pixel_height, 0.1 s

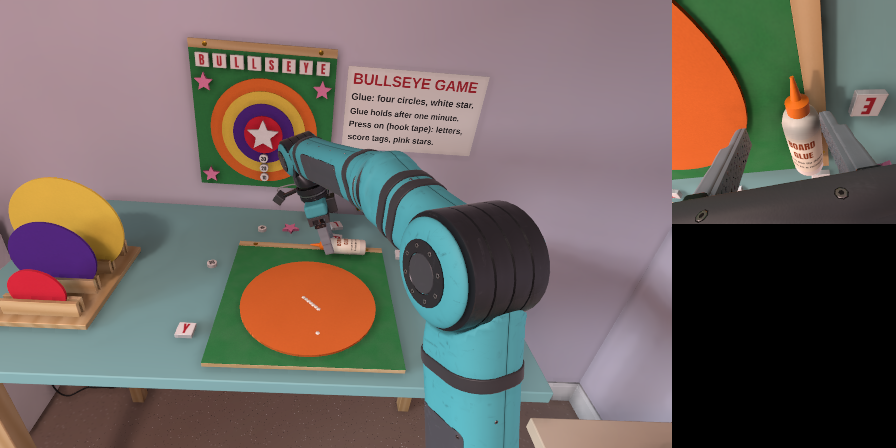R 24 545 821, 33 94 -8, -2 9 100, 68. Camera 600, 4 52 86, 100 -8 0

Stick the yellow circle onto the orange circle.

R309230089500497520476
